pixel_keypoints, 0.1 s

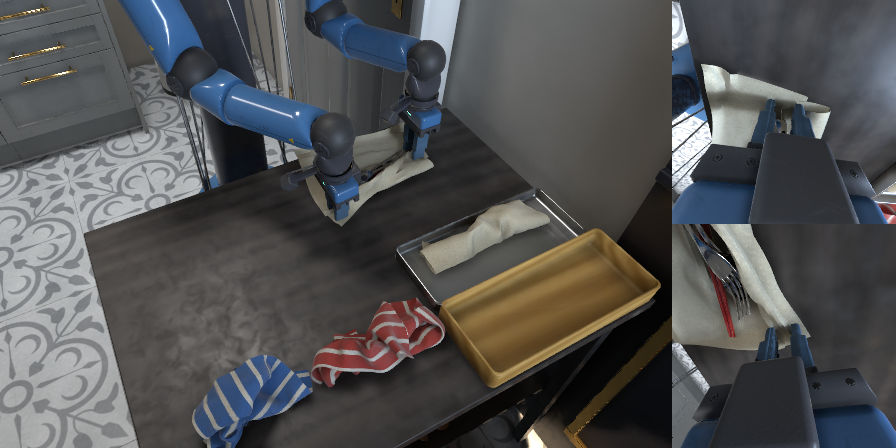R 3 -32 1046, 4 51 86, 47 75 -47, 21. L 176 -170 1168, 1 65 76, 46 67 -58, 25. Base. Camera 790, -1 -65 -76

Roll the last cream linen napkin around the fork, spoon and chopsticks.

R500427495 L582321500582395500571378500 B500500500
